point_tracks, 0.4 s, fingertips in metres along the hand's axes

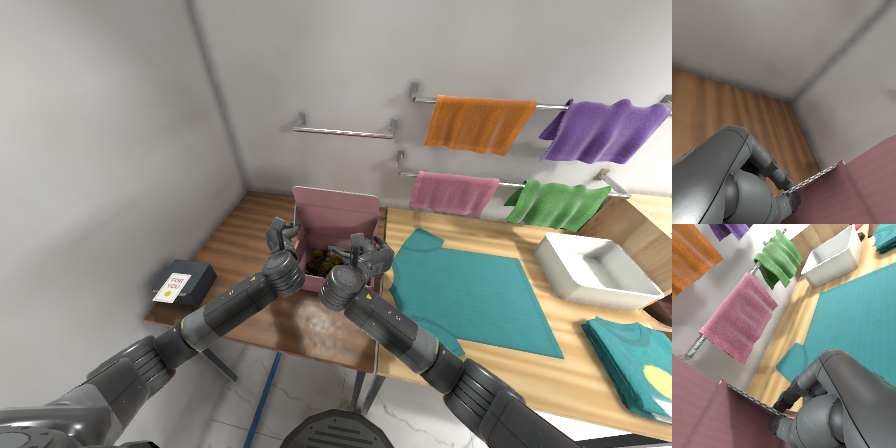R 104 44 652, -5 -44 89, 98 14 12, 0, tips 17 39 125, 17 55 126, 7 45 63, -11 43 56, -22 42 51. L -121 5 689, 42 -37 82, 90 12 -41, 0, tips 17 -38 124, 17 -52 126, 6 -45 63, -10 -43 56, -22 -41 51. Base. Head 8 42. Camera 1425, 0 -73 -68
0: (381.9, 264.8, 0.544)
1: (368.7, 238.3, 0.650)
2: (375.6, 239.3, 0.653)
3 thumb: (0.017, 0.039, 0.125)
4 index: (0.017, 0.055, 0.126)
5 middle: (0.007, 0.045, 0.063)
6 ring: (-0.011, 0.043, 0.056)
7 little: (-0.022, 0.042, 0.051)
10: (266.9, 242.7, 0.590)
11: (296.7, 225.0, 0.685)
12: (291.1, 224.2, 0.693)
13 thumb: (0.017, -0.038, 0.124)
14 index: (0.017, -0.052, 0.126)
15 middle: (0.006, -0.045, 0.063)
16 ring: (-0.010, -0.043, 0.056)
17 little: (-0.022, -0.041, 0.051)
base: (0.000, 0.000, 0.000)
head: (0.140, 0.735)

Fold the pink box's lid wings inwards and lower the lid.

0: (379.8, 277.6, 0.554)
1: (366.6, 246.0, 0.653)
2: (373.5, 246.5, 0.656)
3 thumb: (0.018, 0.050, 0.121)
4 index: (0.019, 0.040, 0.121)
5 middle: (0.007, 0.045, 0.062)
6 ring: (-0.010, 0.043, 0.056)
10: (267.2, 254.6, 0.597)
11: (297.1, 231.8, 0.684)
12: (291.5, 230.6, 0.693)
13 thumb: (0.019, -0.050, 0.121)
14 index: (0.019, -0.041, 0.122)
